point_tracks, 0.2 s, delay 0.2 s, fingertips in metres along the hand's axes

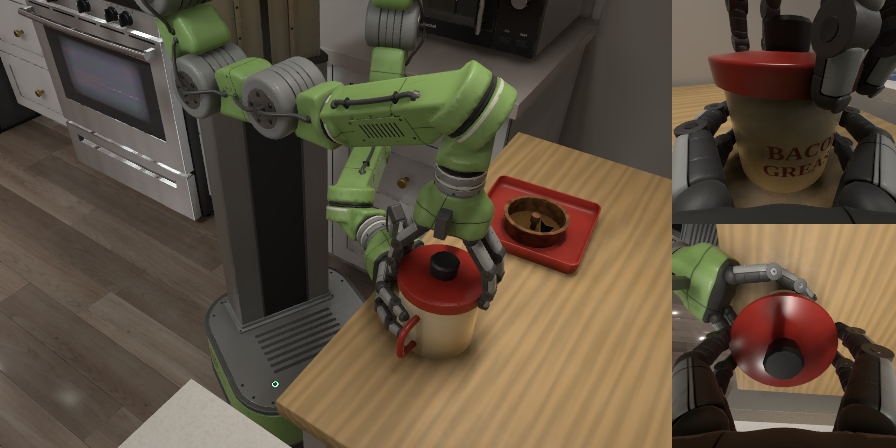R 144 69 783, 0 78 63, 88 30 -36, 107, tips 18 -62 147, 18 61 147, -18 62 147, -18 -62 147. L 142 116 825, 47 60 -65, -88 29 -36, 102, tips 19 60 147, 18 -58 147, -18 -58 147, -18 60 147. Base. Camera 662, 0 -77 -64
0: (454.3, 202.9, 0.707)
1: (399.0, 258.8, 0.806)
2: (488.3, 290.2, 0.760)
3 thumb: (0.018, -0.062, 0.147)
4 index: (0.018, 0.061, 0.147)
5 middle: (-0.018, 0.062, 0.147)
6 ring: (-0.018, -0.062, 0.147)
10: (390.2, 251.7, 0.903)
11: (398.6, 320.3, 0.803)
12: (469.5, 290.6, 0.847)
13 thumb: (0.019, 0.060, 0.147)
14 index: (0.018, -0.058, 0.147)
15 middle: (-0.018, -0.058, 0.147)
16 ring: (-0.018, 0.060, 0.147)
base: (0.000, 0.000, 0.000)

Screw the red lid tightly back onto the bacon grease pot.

0: (454.7, 205.3, 0.707)
1: (428.4, 249.0, 0.825)
2: (458.2, 306.1, 0.741)
3 thumb: (0.016, -0.026, 0.146)
4 index: (0.022, 0.001, 0.138)
5 middle: (-0.014, 0.007, 0.141)
6 ring: (-0.014, -0.002, 0.139)
10: (385.8, 253.9, 0.900)
11: (404.7, 321.1, 0.803)
12: (463.7, 291.4, 0.847)
13 thumb: (0.018, 0.022, 0.145)
14 index: (0.018, -0.003, 0.138)
15 middle: (-0.018, -0.002, 0.137)
16 ring: (-0.018, 0.001, 0.138)
